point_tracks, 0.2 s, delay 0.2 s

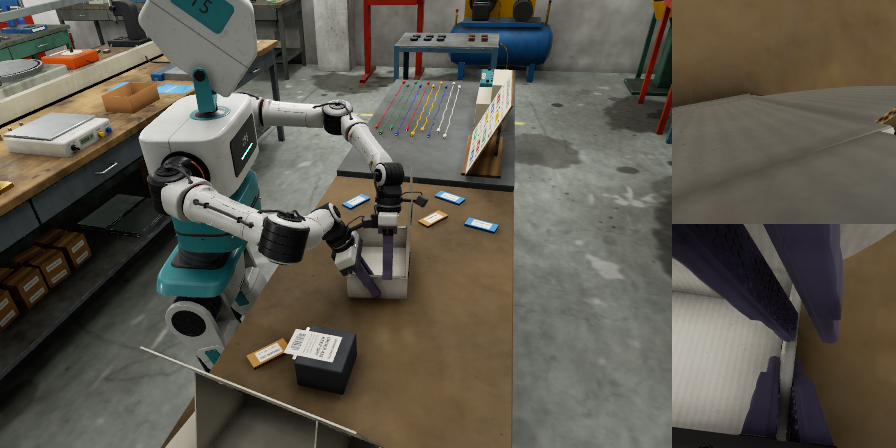R 108 177 1325, 52 75 42, -12 55 -83, 10. L 135 129 1279, 0 98 18, -14 18 -97, 20. Base. Camera 1700, -5 -84 -54
0: (352.4, 256.6, 1.275)
1: (375.0, 284.9, 1.337)
2: (374.4, 292.0, 1.312)
10: (387.4, 227.4, 1.257)
11: (386.3, 274.5, 1.260)
12: (386.8, 270.3, 1.298)
base: (0.000, 0.000, 0.000)

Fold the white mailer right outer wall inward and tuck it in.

0: (353.2, 257.2, 1.275)
1: (375.7, 285.7, 1.337)
2: (375.1, 292.7, 1.313)
10: (387.8, 228.5, 1.259)
11: (387.0, 275.6, 1.261)
12: (387.4, 271.4, 1.299)
